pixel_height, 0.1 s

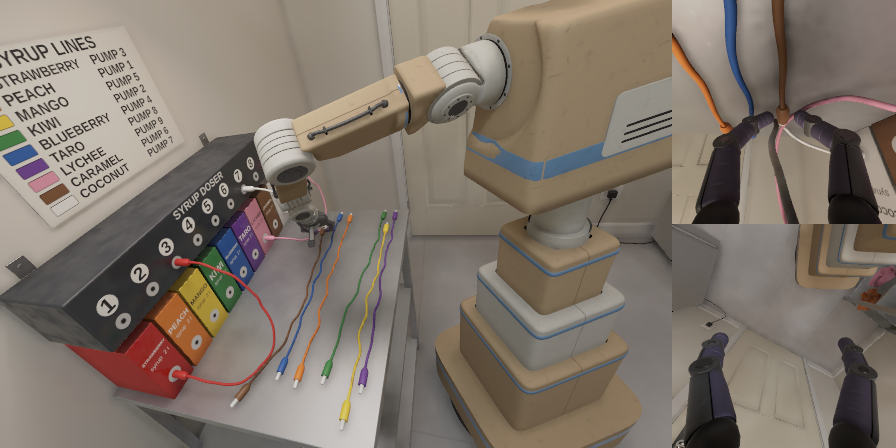R 696 324 954, 0 100 0, -97 0 -25, 126, tips 0 -74 146, 0 74 147. L -182 589 818, 2 81 59, -100 0 4, 23, tips 0 20 146, 0 -20 147. Base. Camera 609, -13 57 81, 98 22 0

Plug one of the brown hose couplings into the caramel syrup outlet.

R601072285500500500500 L321230016500500500490t500495500i500506500
